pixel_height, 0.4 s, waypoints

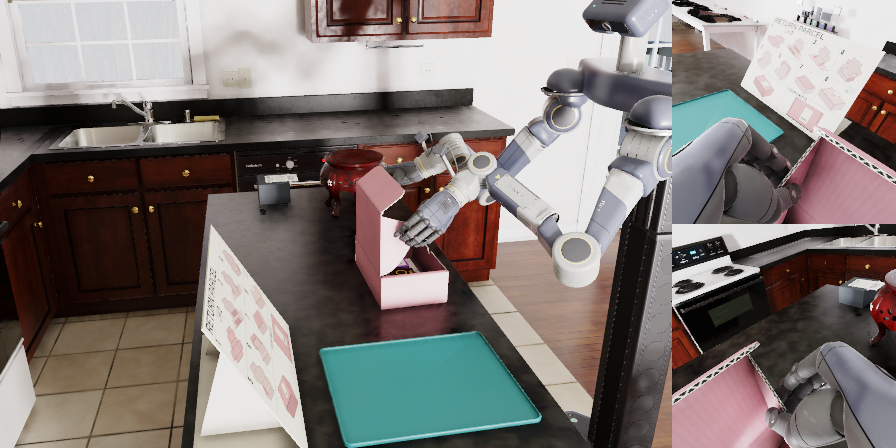R 100 559 1570, -57 69 -45, -64 -4 77, 3, tips 19 38 124, 20 58 126, 4 52 125, -12 54 121, -27 49 109. L 143 558 1336, -69 69 22, 34 3 94, 1, tips 18 -39 124, 20 -57 127, 5 -52 125, -12 -54 121, -27 -49 110. Base. Camera 750, -1 37 93, 100 2 0

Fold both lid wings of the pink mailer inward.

R385207168502496515497t494509497i500487496m500495498r500500500l500501500 L408238169492502514499t496490497i500515495m500503498r500500500l500500500 B500500500
